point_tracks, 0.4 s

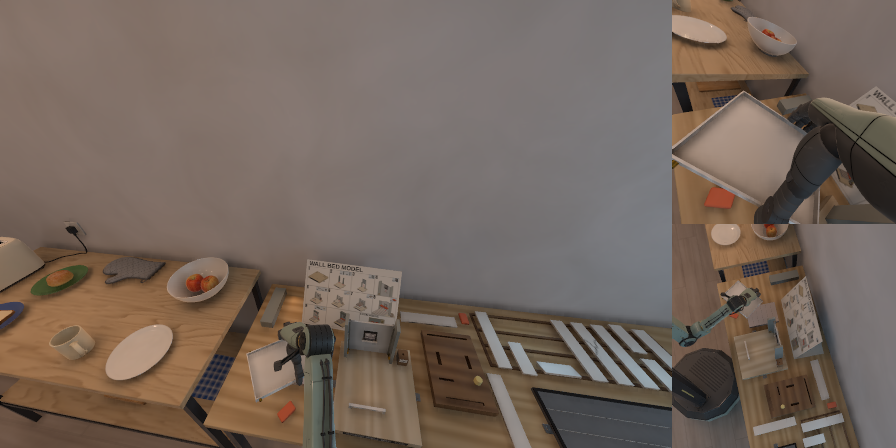R -153 443 748, -13 89 44, -48 -44 76, 115, tips 19 -27 140, 27 137 142, 5 137 143, -16 136 140. Base. Head -30 33. Camera 957, 0 -84 -55
0: (290.8, 331.5, 0.695)
1: (296.3, 375.1, 0.697)
2: (283.0, 338.8, 0.799)
3: (0.019, -0.027, 0.140)
4: (0.027, 0.137, 0.142)
5: (0.005, 0.137, 0.143)
6: (-0.016, 0.136, 0.140)
base: (0.000, 0.000, 0.000)
head: (-0.518, 0.578)

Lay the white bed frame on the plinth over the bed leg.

0: (300.8, 336.4, 0.669)
1: (298.6, 383.9, 0.663)
2: (295.9, 341.9, 0.779)
3: (0.017, -0.021, 0.142)
4: (0.026, 0.123, 0.147)
5: (0.005, 0.132, 0.144)
6: (-0.016, 0.127, 0.143)
